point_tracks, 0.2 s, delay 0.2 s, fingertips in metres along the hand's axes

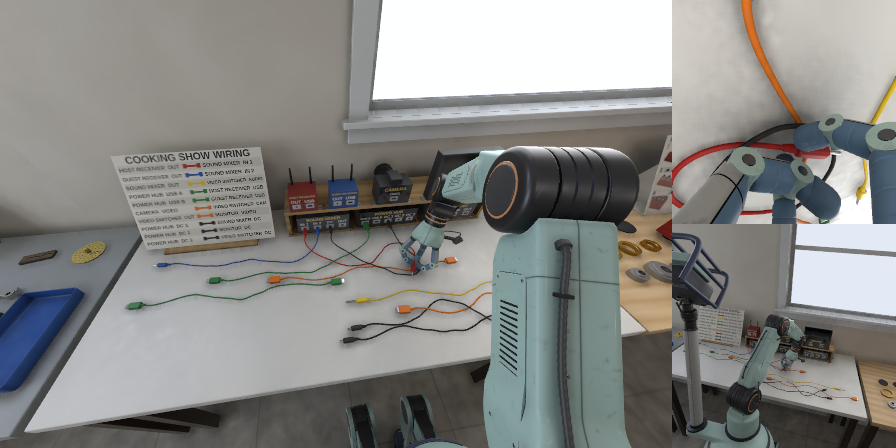R 249 128 709, -22 87 43, -53 26 -81, 25, tips 0 28 101, 14 8 133, -14 8 133. Base. Head -8 45. Camera 596, 0 -71 -71
0: (428.9, 231.0, 0.657)
1: (415.3, 260.7, 0.727)
2: (411.8, 266.5, 0.691)
3 thumb: (0.000, 0.028, 0.101)
4 index: (0.014, 0.008, 0.133)
5 middle: (-0.014, 0.008, 0.133)
base: (0.000, 0.000, 0.000)
head: (-0.139, 0.786)

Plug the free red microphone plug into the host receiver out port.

0: (428.9, 231.0, 0.657)
1: (414.3, 262.3, 0.717)
2: (412.8, 264.9, 0.701)
3 thumb: (0.000, 0.027, 0.099)
4 index: (0.002, 0.001, 0.126)
5 middle: (0.000, 0.000, 0.126)
head: (-0.139, 0.788)
